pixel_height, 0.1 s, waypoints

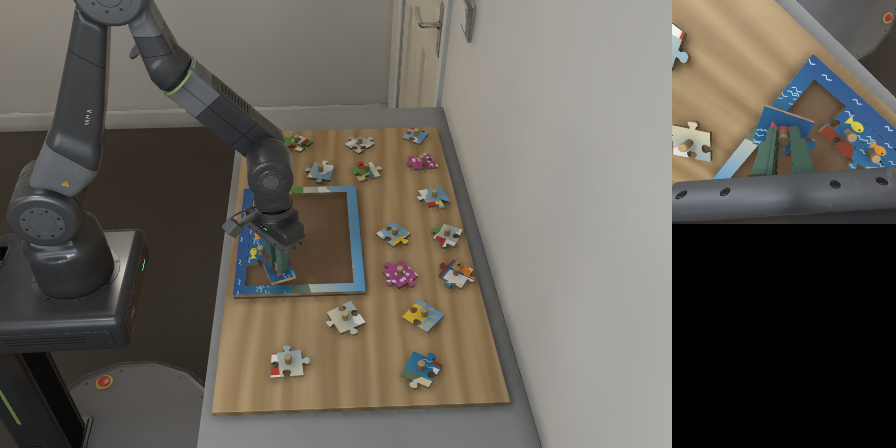R -115 894 873, 0 100 0, -72 0 70, 12. Base. Camera 975, 0 67 74, 100 1 0

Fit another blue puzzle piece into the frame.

R257256076500533500488 B500501500
